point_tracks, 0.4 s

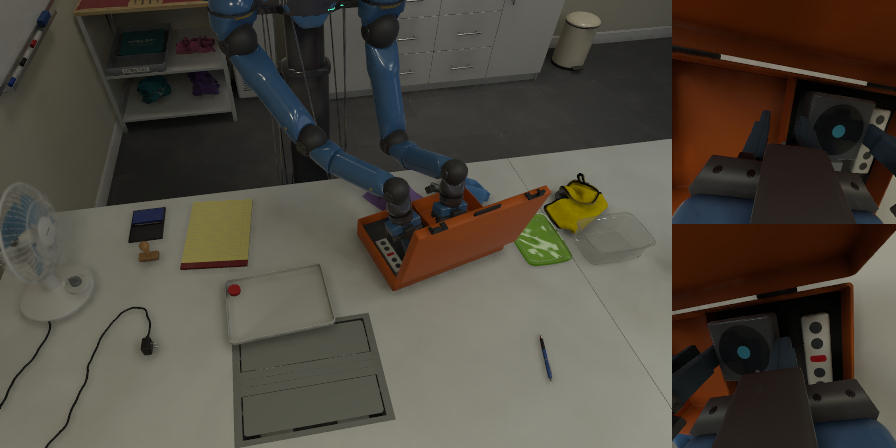R 221 80 1418, 25 77 59, -89 42 -18, 0. L 343 41 1454, 2 85 52, -92 22 -32, 38. Base. Camera 1182, 0 -67 -74
0: (401.2, 218.6, 1.348)
1: (410.5, 247.8, 1.420)
2: (404.8, 250.6, 1.417)
10: (449.3, 202.3, 1.391)
11: (437.0, 238.1, 1.445)
12: (452.8, 233.9, 1.464)
base: (0.000, 0.000, 0.000)

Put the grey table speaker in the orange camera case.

0: (402.3, 219.5, 1.353)
1: (412.4, 248.1, 1.426)
2: (406.5, 251.2, 1.422)
10: (447.9, 204.7, 1.398)
11: (434.9, 240.3, 1.450)
12: (451.1, 236.3, 1.469)
